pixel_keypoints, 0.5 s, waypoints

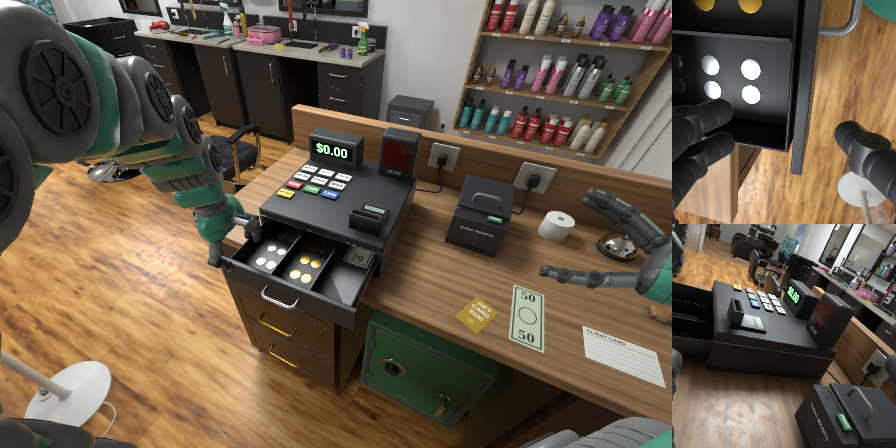R 369 17 463, -71 -42 57, 61 -76 20, 126, tips 0 -75 146, 12 74 147, -12 74 147. L -200 54 632, 9 59 80, -40 76 -52, 64, tips 0 41 146, 12 -40 147, -12 -40 147. Camera 1498, 0 -74 -67

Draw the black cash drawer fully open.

L388532572398596566417553557t500500500i500500500m500500500
